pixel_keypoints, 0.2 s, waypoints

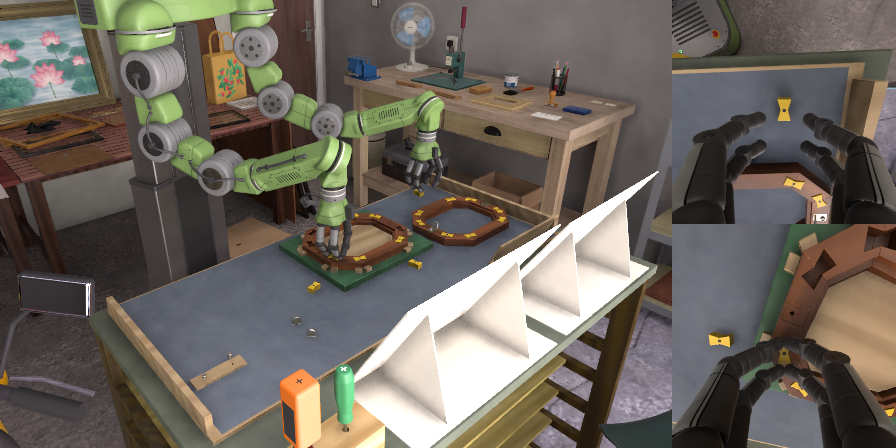R -3 69 1352, 2 89 46, 46 -42 78, 0, tips 18 -7 147, 18 7 147, -18 7 147, -18 -7 147. L 280 -127 1747, 2 89 46, 80 -29 52, 41, tips 19 28 146, 18 -28 147, -18 -29 147, -18 28 147. Base. Camera 1633, -2 -89 -46

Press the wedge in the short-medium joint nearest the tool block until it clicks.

R497482505496550504500544504t500516492i500476487m500477487r500523487 L588386500594436501578444499t500500500i500499500m500500500r500501500 B500500501
